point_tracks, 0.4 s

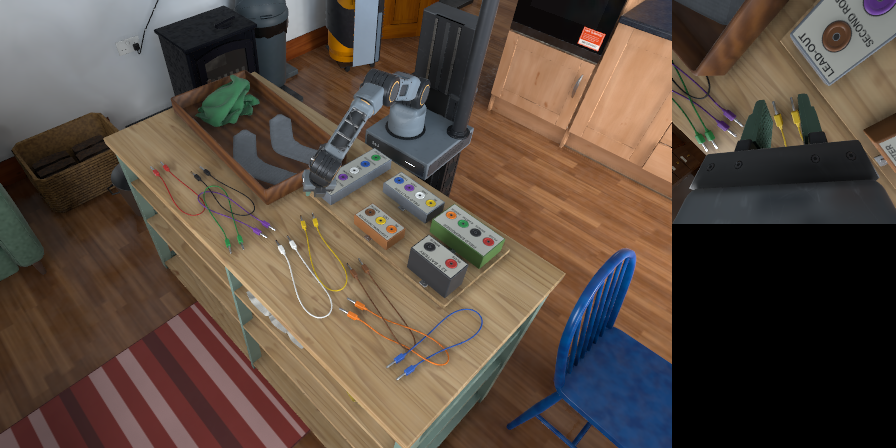R -68 -111 1512, -21 27 94, 97 -3 22, 34. Base. Camera 1171, 1 -67 -74
0: (320.5, 174.3, 1.400)
1: (305.3, 188.3, 1.506)
2: (322.0, 188.2, 1.518)
base: (0.000, 0.000, 0.000)

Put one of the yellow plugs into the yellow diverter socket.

0: (322.7, 195.1, 1.403)
1: (306.0, 207.1, 1.508)
2: (322.4, 205.4, 1.523)
